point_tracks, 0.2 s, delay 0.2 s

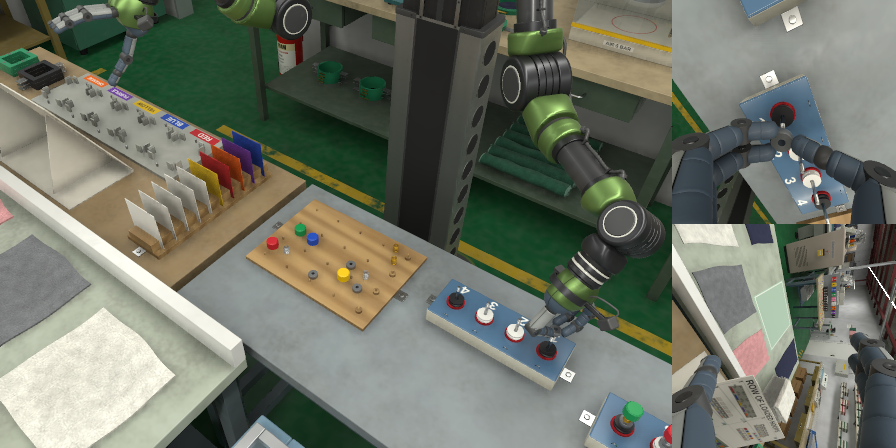R -473 -326 1063, -70 71 -9, -36 -46 -81, 126, tips 0 -75 146, 12 74 147, -12 74 147. L 379 189 970, 1 72 69, -91 29 -28, 12, tips 0 15 129, 12 -14 130, -12 -14 130. Base. Camera 897, -1 -72 -69
0: (133.4, 9.9, 1.074)
1: (113.3, 77.8, 1.123)
2: (58.1, 23.6, 1.004)
3: (0.000, -0.075, 0.146)
4: (0.012, 0.074, 0.147)
5: (-0.012, 0.074, 0.147)
10: (572.5, 287.6, 0.887)
11: (545.4, 334.9, 0.965)
12: (560.0, 328.6, 0.974)
13: (0.000, 0.015, 0.129)
14: (0.012, -0.014, 0.130)
15: (-0.012, -0.014, 0.130)
base: (0.000, 0.000, 0.000)

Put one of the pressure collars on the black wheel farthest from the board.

0: (133.4, 10.0, 1.074)
1: (113.3, 77.9, 1.123)
2: (58.1, 23.6, 1.004)
10: (572.8, 289.6, 0.888)
11: (546.5, 336.5, 0.967)
12: (559.9, 330.7, 0.975)
13: (0.000, 0.013, 0.128)
14: (0.012, -0.012, 0.130)
15: (-0.012, -0.012, 0.129)
